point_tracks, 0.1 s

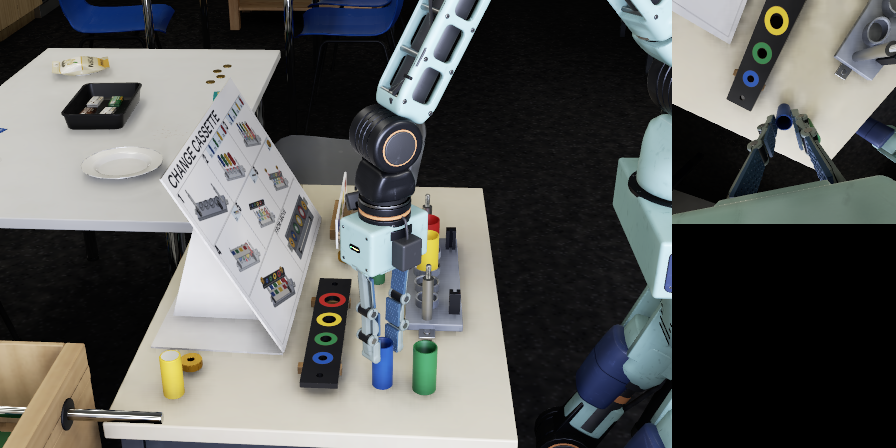R 61 150 1197, 1 89 46, 77 -30 57, 26. Base. Camera 1548, -2 -89 -45
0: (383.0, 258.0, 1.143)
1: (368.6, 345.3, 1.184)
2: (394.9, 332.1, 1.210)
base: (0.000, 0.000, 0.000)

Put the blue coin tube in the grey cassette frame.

0: (382.9, 254.4, 1.140)
1: (370.2, 341.3, 1.184)
2: (393.3, 329.7, 1.207)
